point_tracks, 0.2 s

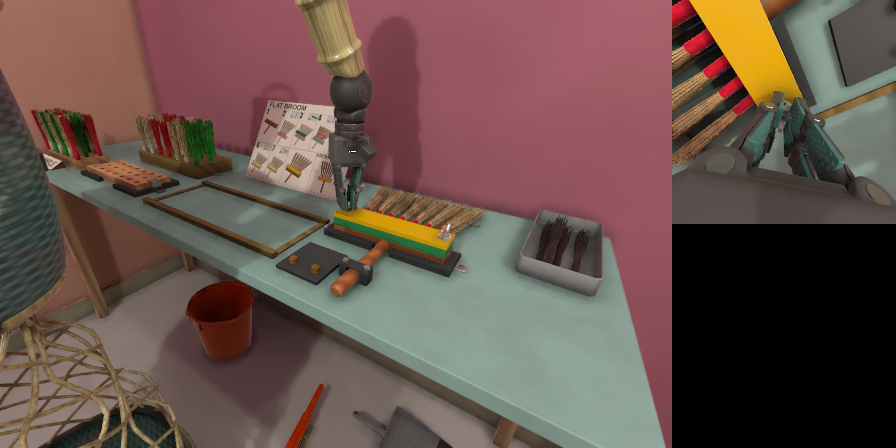R 25 -57 718, -2 89 46, -97 8 -21, 12. Base. Camera 355, 2 -89 -45
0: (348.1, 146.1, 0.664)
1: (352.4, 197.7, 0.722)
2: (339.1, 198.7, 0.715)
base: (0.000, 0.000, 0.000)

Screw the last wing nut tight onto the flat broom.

0: (347.9, 145.7, 0.663)
1: (350.2, 198.5, 0.715)
2: (341.8, 197.5, 0.719)
